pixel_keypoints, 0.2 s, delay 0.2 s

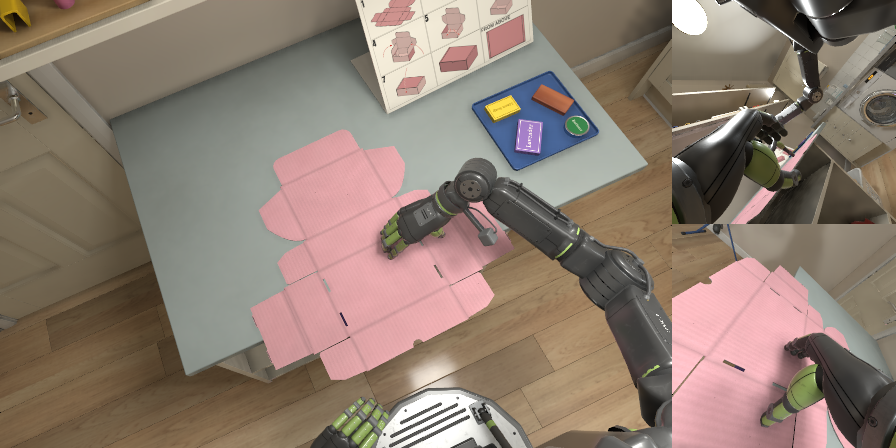R 171 42 1053, 6 37 93, -94 34 -8, 96, tips 15 -13 123, 21 106 124, 4 105 124, -13 107 122, -28 104 102. L 65 361 905, 58 -46 67, -42 53 73, 57, tips 15 -11 124, 21 -83 126, 4 -83 125, -12 -84 122, -27 -85 109. Base. Camera 1867, -9 -38 -92

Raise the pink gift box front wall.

R583501511604517508554546511t500501500i500501500m500501501 L514797561540741554556716554t500500500i500500500r500501500 B500500500
